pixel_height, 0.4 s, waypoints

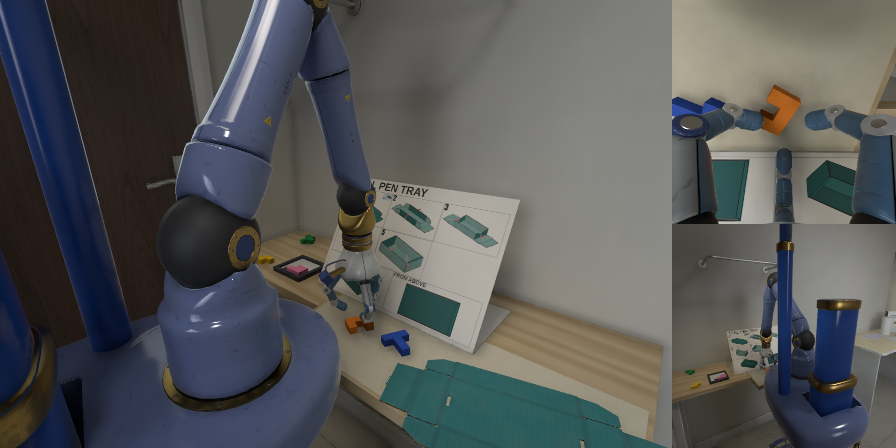R 34 408 633, 0 100 1, -27 -1 96, 47, tips 0 -32 132, 27 16 133, -27 16 133. Base. Camera 439, -1 32 95, 100 3 0

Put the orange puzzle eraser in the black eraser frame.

R356319010500500500485t500508500i494496499m508495500
